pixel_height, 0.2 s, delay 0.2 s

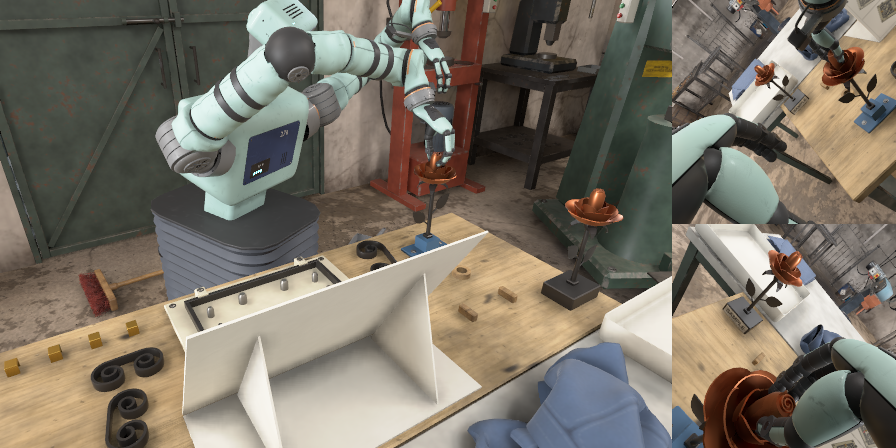R 220 345 962, 0 100 1, 59 1 -81, 17, tips 12 25 104, 18 54 105, 3 54 105. L 242 244 1226, 0 100 0, -51 0 86, 77, tips 13 6 104, 18 -84 105, 3 -84 105. Base. Camera 576, 0 47 88, 100 -1 0

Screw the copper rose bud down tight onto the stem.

R435157231499544501499t500499500i500501500m500501500 L429085332500500500501t500501500i500499500m500500500 B500500500
